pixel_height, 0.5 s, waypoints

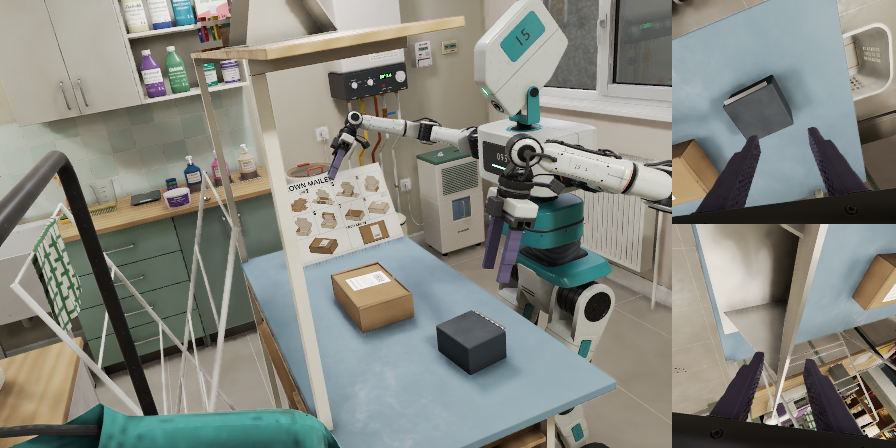R -101 522 1849, -45 67 -59, 32 -49 -81, 50. L 266 530 987, -26 97 -4, 15 0 -99, 60. Base. Camera 773, -5 36 93, 99 15 0

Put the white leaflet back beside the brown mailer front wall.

R328179246500500500460 L495269243 B500500500
